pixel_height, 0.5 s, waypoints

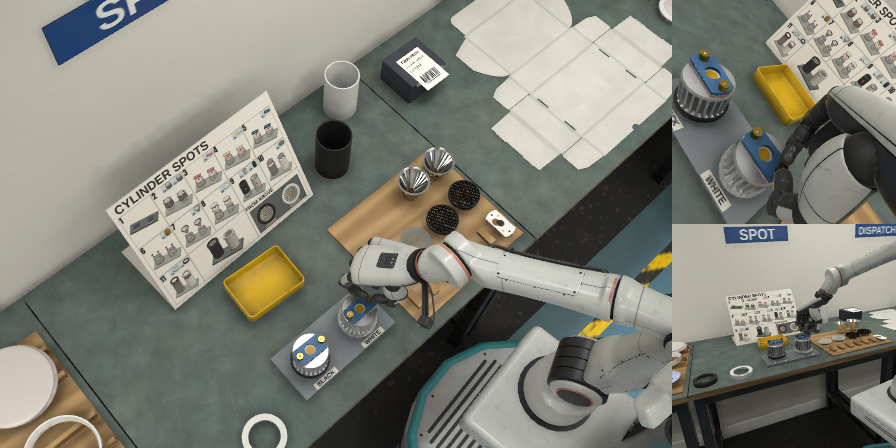R 133 1479 568, -1 100 -1, -94 0 35, 0, tips 24 51 154, 26 79 156, 9 64 89, -15 60 79, -31 60 72. Base. Camera 1566, 4 89 45, 100 -4 0

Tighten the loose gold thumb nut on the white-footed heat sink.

R369298086500549499500t502507497i501493496m500500500r500501499l501500500 B500500500
